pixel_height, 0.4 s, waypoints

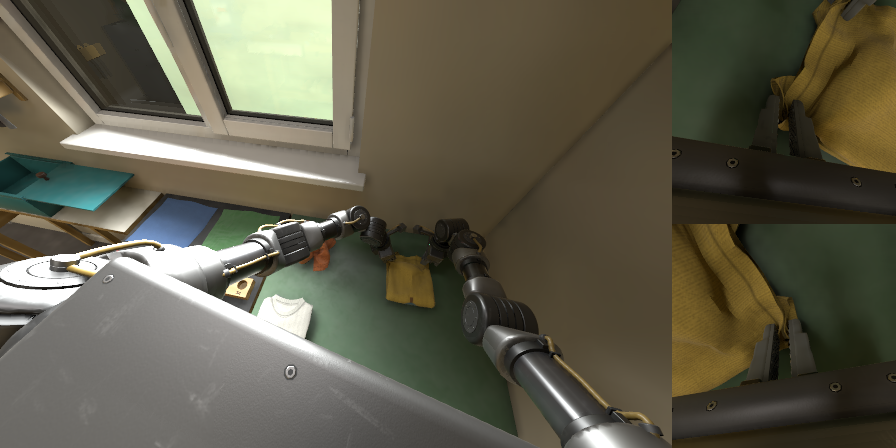R 339 769 407, -8 100 3, 39 0 92, 12. L 215 766 425, 46 88 7, 16 0 -99, 12. Base. Head 22 53. Camera 787, 0 80 60, 100 0 0

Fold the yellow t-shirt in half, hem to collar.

R423260017500500500493 L391255019500500500494 B500500500 E499500
